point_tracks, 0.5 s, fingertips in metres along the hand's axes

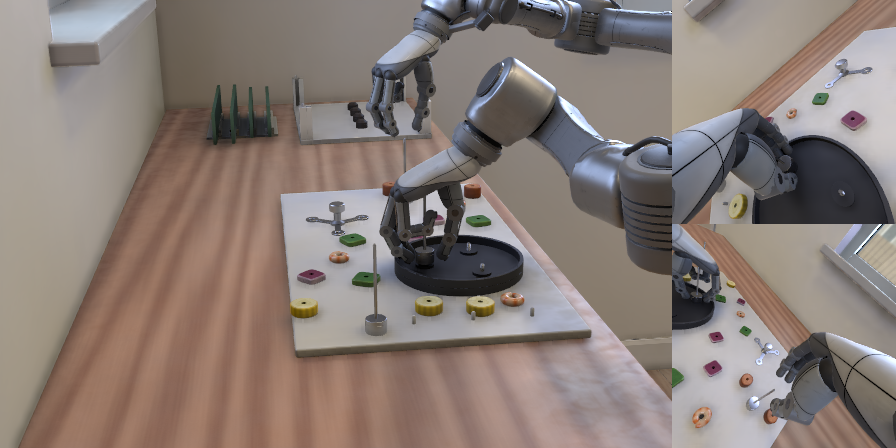R 110 -161 1486, 4 94 33, -89 18 -42, 32, tips 15 27 134, 26 75 135, 7 75 135, -11 44 72. L 118 33 1215, 4 94 34, 100 -2 -9, 28, tips 15 -29 134, 26 -73 136, 7 -73 136, -11 -44 71. Base. Camera 473, -3 -95 -32
0: (402.5, 48.2, 1.447)
1: (417.2, 121.0, 1.498)
2: (389.4, 125.4, 1.475)
3 thumb: (0.015, 0.027, 0.134)
4 index: (0.026, 0.075, 0.135)
5 middle: (0.007, 0.075, 0.135)
6 ring: (-0.011, 0.044, 0.072)
10: (423.2, 160.5, 1.175)
11: (442.6, 248.1, 1.213)
12: (406.1, 248.6, 1.217)
13 thumb: (0.015, -0.029, 0.134)
14 index: (0.026, -0.073, 0.136)
15 middle: (0.007, -0.073, 0.136)
16 ring: (-0.011, -0.044, 0.071)
base: (0.000, 0.000, 0.000)

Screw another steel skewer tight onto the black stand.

0: (402.5, 48.2, 1.447)
1: (417.2, 121.0, 1.497)
2: (389.5, 125.4, 1.475)
3 thumb: (0.014, 0.026, 0.134)
10: (423.0, 160.4, 1.176)
11: (434.9, 246.0, 1.222)
12: (412.7, 251.3, 1.207)
13 thumb: (0.016, -0.035, 0.134)
14 index: (0.026, -0.063, 0.135)
15 middle: (0.007, -0.068, 0.135)
